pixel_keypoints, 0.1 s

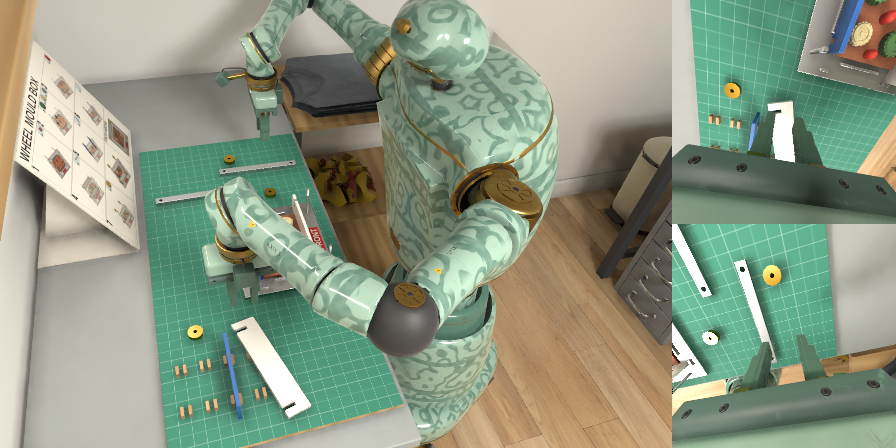R -171 -219 1305, -7 71 70, -27 -69 67, 34. L -158 123 955, -6 70 71, 96 -16 25, 24. Base. Camera 867, 6 -71 -70

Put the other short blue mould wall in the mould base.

R425292500429369500425349500 L397590457415654461389663460 B500500500
